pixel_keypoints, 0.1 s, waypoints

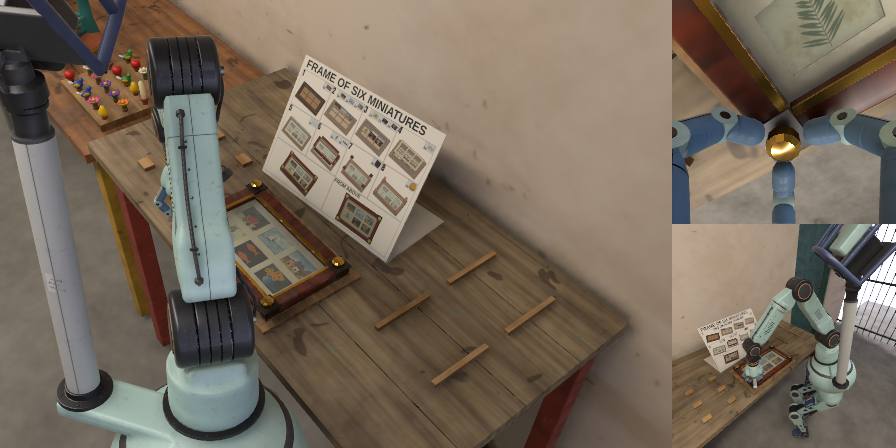R -320 -17 1512, -2 73 69, -44 61 -66, 32, tips 0 -24 133, 21 12 133, -21 12 132. Base. Camera 1075, 1 -72 -69

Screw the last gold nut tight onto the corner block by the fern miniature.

R347425500354478500355499502t500500500i500500500m500500500 B500500500
